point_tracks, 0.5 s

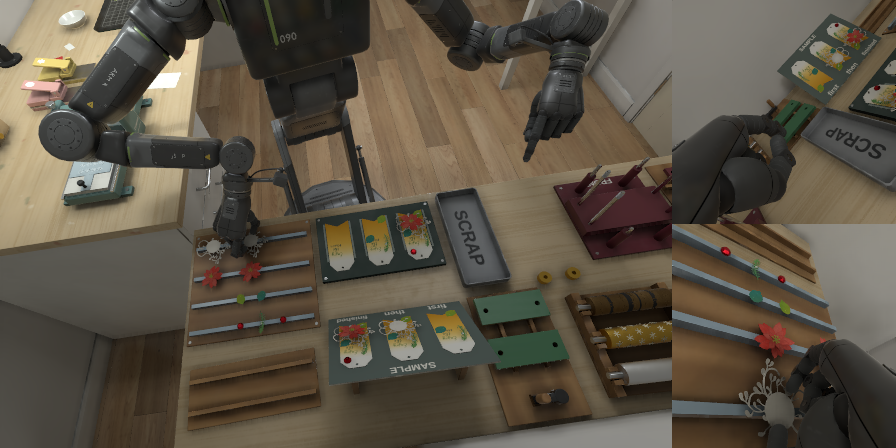R -210 45 853, 8 52 85, -33 82 -47, 20, tips 16 22 107, 17 69 108, 6 44 67, -10 42 59, -21 41 54. L 410 -170 734, 0 71 70, 32 -67 67, 0, tips 33 -78 94, 29 -110 122, 6 -40 64, -10 -38 59, -22 -38 55. Base. Camera 747, -9 -50 -86
0: (232.0, 215.1, 0.751)
1: (251.9, 234.9, 0.862)
2: (244.6, 248.8, 0.843)
3: (0.016, 0.022, 0.107)
4: (0.017, 0.069, 0.108)
5: (0.006, 0.044, 0.067)
6: (-0.010, 0.042, 0.059)
7: (-0.021, 0.041, 0.054)
10: (557.3, 84.2, 0.649)
11: (531.6, 138.7, 0.740)
12: (532.2, 143.6, 0.727)
13: (0.033, -0.078, 0.094)
14: (0.029, -0.110, 0.122)
15: (0.006, -0.040, 0.064)
16: (-0.010, -0.038, 0.059)
17: (-0.022, -0.038, 0.055)
base: (0.000, 0.000, 0.000)

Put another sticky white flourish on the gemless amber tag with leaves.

0: (250.4, 203.5, 0.720)
1: (268.4, 226.0, 0.831)
2: (261.6, 239.5, 0.813)
3: (0.016, 0.023, 0.106)
4: (0.017, 0.067, 0.107)
6: (-0.011, 0.042, 0.059)
10: (557.1, 84.0, 0.649)
11: (531.4, 138.6, 0.740)
12: (532.0, 143.5, 0.727)
14: (0.029, -0.109, 0.121)
